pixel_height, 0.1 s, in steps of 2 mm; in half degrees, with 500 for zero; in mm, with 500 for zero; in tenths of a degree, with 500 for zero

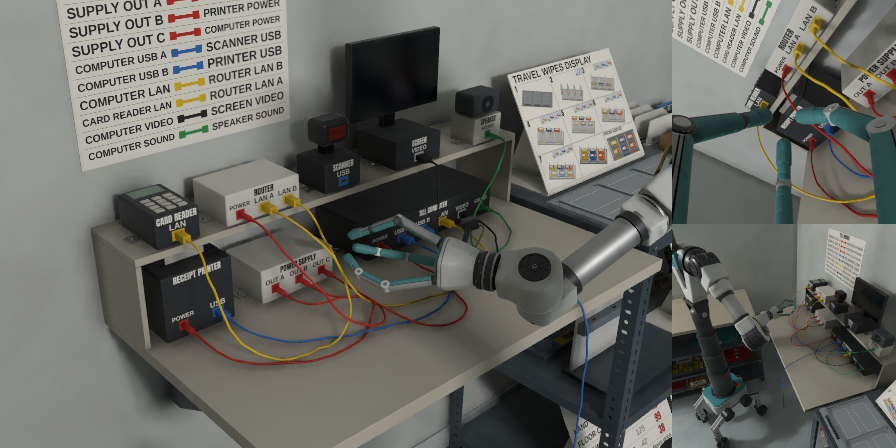R 26 589 1171, -91 1 41, 2 100 1, 27, tips 0 -20 200, 17 10 199, -18 10 200. Base. Camera 1621, 0 42 91, 100 1 0

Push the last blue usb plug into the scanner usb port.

R389264499479491496501t500500500i500500500m500500499 B500500500
